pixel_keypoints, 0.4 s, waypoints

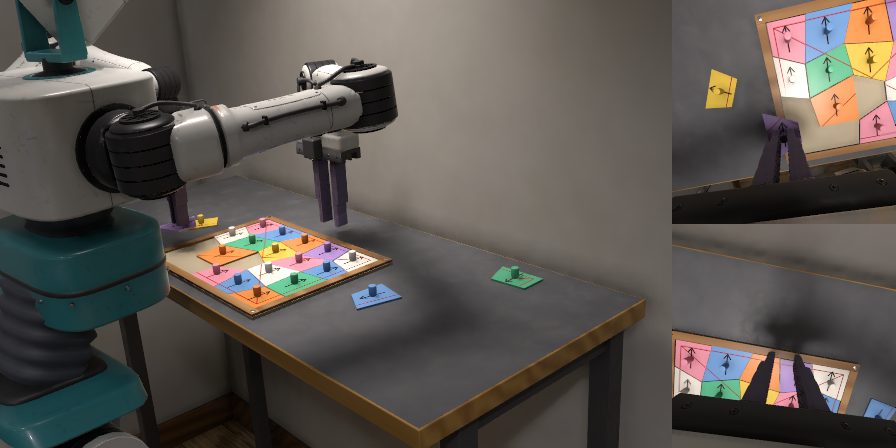R -5 -13 1447, 8 94 33, 65 20 -73, 32. L -302 -13 1493, 8 94 33, 58 22 -79, 11. Base. Camera 515, -8 -94 -33

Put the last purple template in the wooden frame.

R557405437552499440571509438 L365404464377498468372495462 B500500500
